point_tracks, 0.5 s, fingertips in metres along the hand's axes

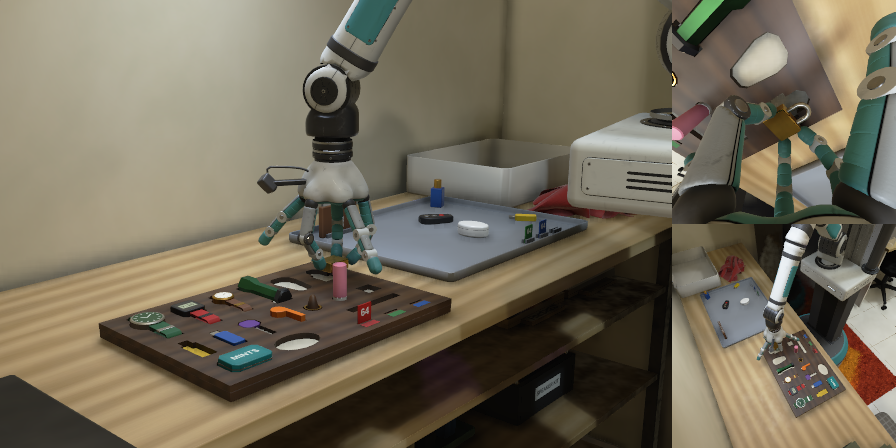R -4 49 1248, 1 97 25, 67 -19 72, 39, tips 0 -28 147, 113 -37 129, 15 22 147, -15 22 147, -113 -37 129. Base. Camera 1179, -1 -97 -24
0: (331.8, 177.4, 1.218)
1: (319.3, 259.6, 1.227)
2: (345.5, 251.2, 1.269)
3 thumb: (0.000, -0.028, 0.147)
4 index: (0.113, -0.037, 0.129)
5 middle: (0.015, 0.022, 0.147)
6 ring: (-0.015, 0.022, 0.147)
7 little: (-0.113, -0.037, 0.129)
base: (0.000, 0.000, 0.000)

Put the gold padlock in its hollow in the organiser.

0: (327.4, 182.0, 1.216)
1: (317.3, 263.0, 1.230)
2: (338.1, 257.1, 1.260)
3 thumb: (0.000, -0.014, 0.140)
4 index: (0.112, -0.037, 0.129)
5 middle: (0.010, 0.012, 0.143)
6 ring: (-0.009, 0.011, 0.142)
